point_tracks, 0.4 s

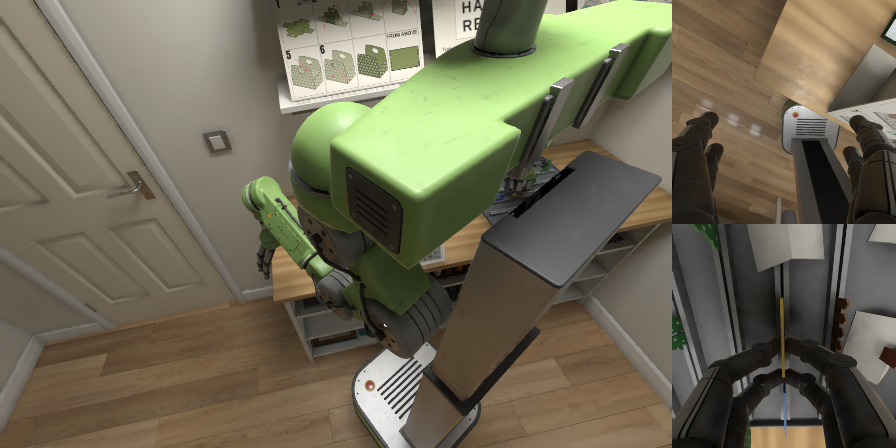R 732 -132 1239, 10 68 73, 17 71 -69, 0, tips 19 -7 146, 18 6 146, -18 5 146, -18 -5 146. L -153 103 906, 10 68 72, 79 -49 36, 126, tips 18 74 147, 18 -74 147, -18 -74 147, -18 74 147. Base. Camera 932, -10 -68 -73
0: (522.8, 167.2, 1.151)
1: (511.2, 189.4, 1.245)
2: (514.0, 192.5, 1.232)
3: (0.019, -0.007, 0.146)
4: (0.018, 0.006, 0.146)
5: (-0.018, 0.005, 0.146)
6: (-0.018, -0.005, 0.146)
10: (274.6, 230.9, 0.819)
11: (304.4, 244.7, 0.932)
12: (263.0, 270.6, 0.880)
13: (0.018, 0.074, 0.147)
14: (0.018, -0.074, 0.147)
15: (-0.018, -0.074, 0.147)
16: (-0.018, 0.074, 0.147)
base: (0.000, 0.000, 0.000)

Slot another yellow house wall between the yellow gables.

0: (526.4, 158.9, 1.124)
1: (514.2, 182.2, 1.218)
2: (517.1, 185.3, 1.205)
3: (0.019, 0.006, 0.140)
4: (0.018, -0.014, 0.136)
5: (-0.018, -0.013, 0.137)
6: (-0.018, 0.014, 0.136)
10: (274.6, 230.9, 0.819)
11: (304.4, 244.8, 0.932)
12: (262.9, 270.6, 0.880)
